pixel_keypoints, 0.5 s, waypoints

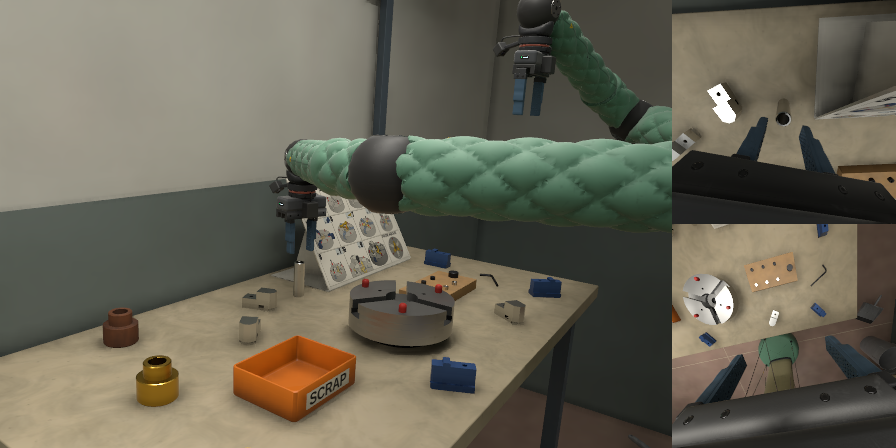R 421 -251 1228, -5 98 21, 59 -14 80, 110. L -84 54 1314, -5 98 21, 79 -9 61, 45. Base. Camera 451, 5 -98 -21

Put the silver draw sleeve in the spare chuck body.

R695245500679328500698330500 L464486508 B500500500
